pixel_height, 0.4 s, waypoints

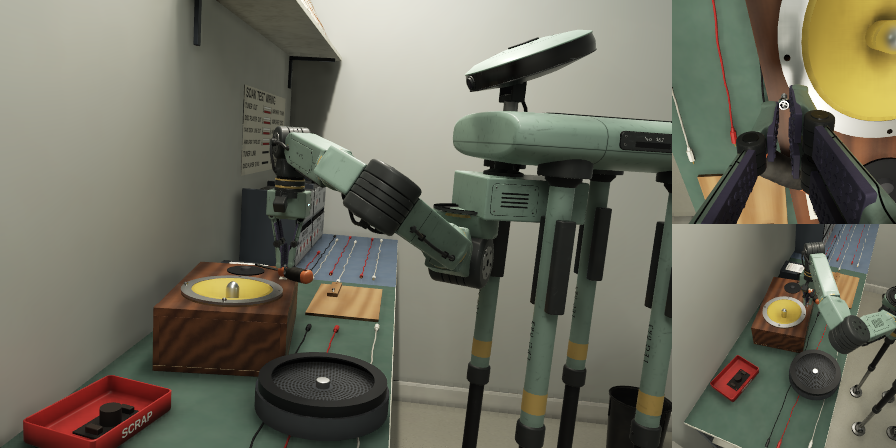R -89 266 1188, 0 100 0, -98 0 17, 7. Base. Camera 462, 1 15 99, 100 -7 0

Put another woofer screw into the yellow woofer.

R280266184499489500498 B500500500
